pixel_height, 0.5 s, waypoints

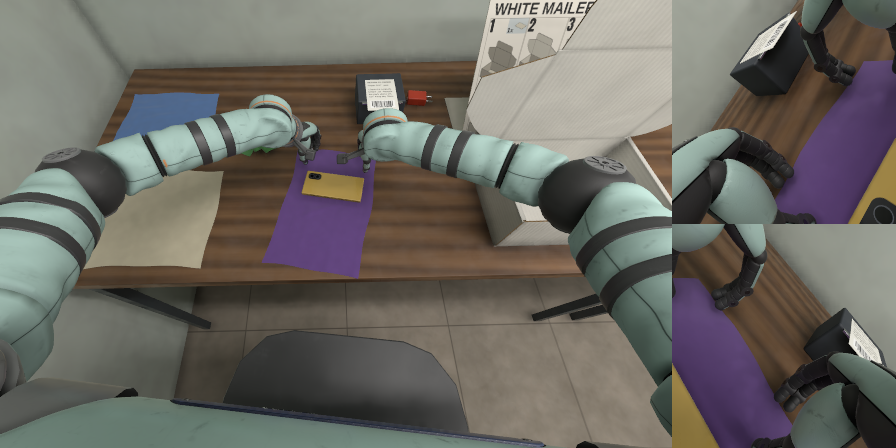R 62 545 465, 0 100 0, -8 0 100, 36, tips 13 15 104, 18 63 105, 4 64 105. L -71 545 488, 0 100 0, -41 0 -91, 35, tips 13 -16 104, 18 -64 105, 3 -64 105. Base. Head 6 54. Camera 565, -1 88 47, 100 1 0

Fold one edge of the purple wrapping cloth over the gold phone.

R363163014t500500500i500500499m500500500 L310154014500500500501t500500500i500500500m500500500 B500500500
